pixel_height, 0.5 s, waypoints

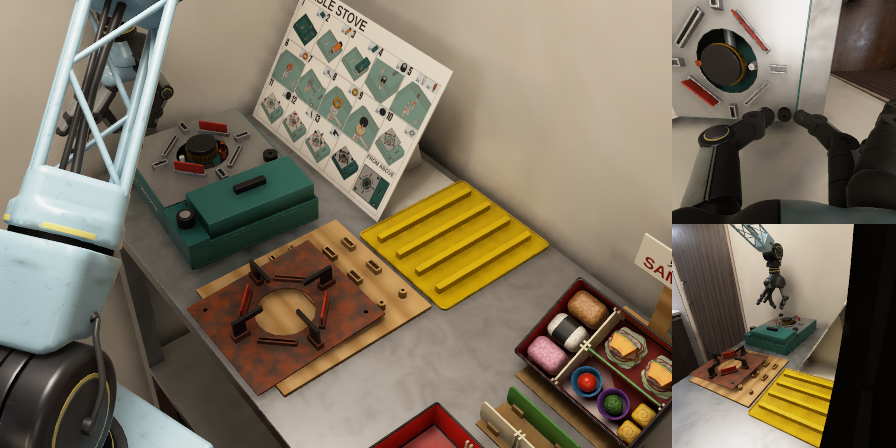R -355 825 1165, 0 100 -1, -84 0 -54, 25, tips 0 -25 176, 30 125 156, 0 23 178, -30 123 159. Camera 969, 0 68 74, 100 -1 0

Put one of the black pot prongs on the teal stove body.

R169151146500497500489t500503499i500498501m500495499r500502498
